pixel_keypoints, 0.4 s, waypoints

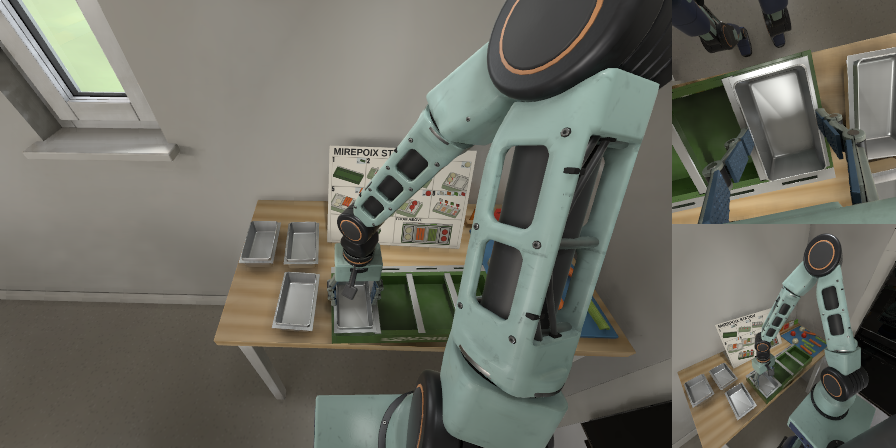R 44 184 703, 0 69 73, -100 1 -2, 85. Base. Camera 1578, 0 -67 -74

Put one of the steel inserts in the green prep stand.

R519568498541608499493609498 B500500500
